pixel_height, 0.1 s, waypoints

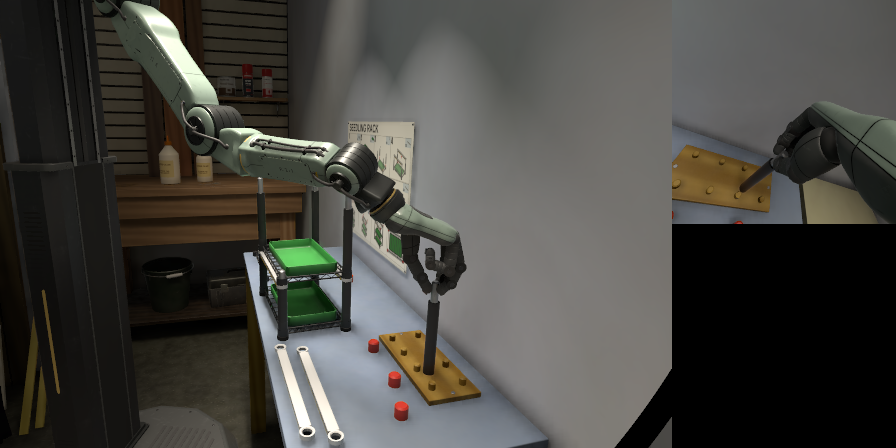R 182 285 740, 14 99 1, 99 -14 0, 3, tips 20 46 148, 30 67 150, 8 68 149, -13 50 69. Base. Camera 476, 0 23 97, 100 -2 0

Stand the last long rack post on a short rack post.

R433278201500499500497t501512496i498493498m500493497r500502499 B500500500
